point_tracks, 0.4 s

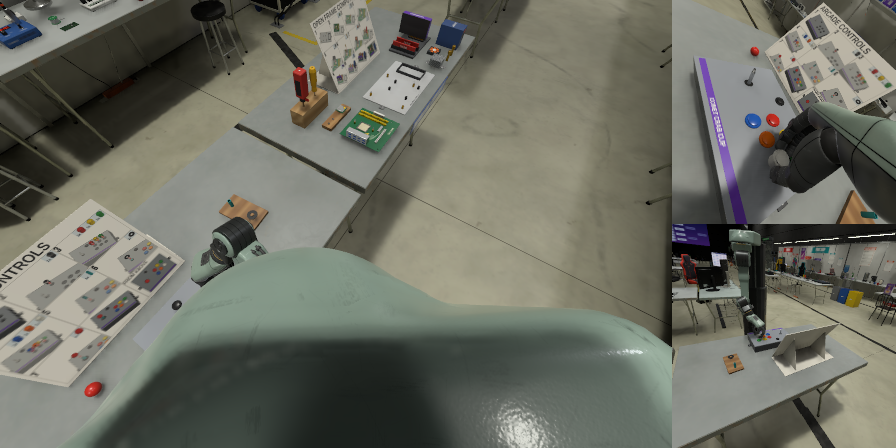R -326 163 742, 6 45 89, -99 12 1, 26, tips 20 32 149, 31 77 150, 8 77 150, -13 52 67. Base. Camera 1616, 0 -46 -89
0: (202.7, 266.3, 0.635)
1: (231.9, 277.7, 0.742)
2: (216.5, 279.5, 0.742)
3: (0.020, 0.032, 0.149)
4: (0.031, 0.077, 0.150)
5: (0.008, 0.077, 0.150)
6: (-0.013, 0.052, 0.067)
base: (0.000, 0.000, 0.000)

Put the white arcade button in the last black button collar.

0: (206.8, 266.4, 0.638)
1: (233.5, 277.9, 0.745)
2: (217.2, 279.5, 0.743)
3: (0.020, 0.031, 0.149)
4: (0.031, 0.078, 0.150)
5: (0.008, 0.078, 0.150)
